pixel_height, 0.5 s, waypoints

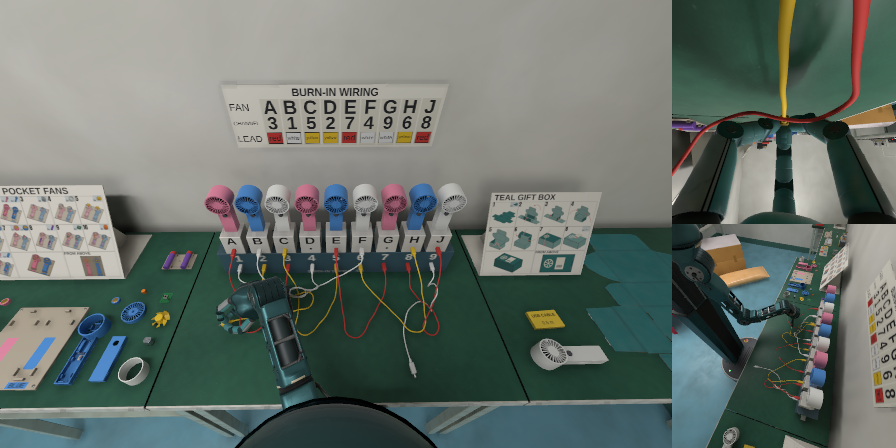R -295 706 326, -70 69 -16, -16 -36 -92, 1, tips 0 -13 151, 12 7 151, -1 0 145. Base. Head 0 46. Camera 757, 0 72 70, 100 0 0

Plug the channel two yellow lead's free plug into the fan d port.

R227343044500501500505t500519489i476486483m513492490
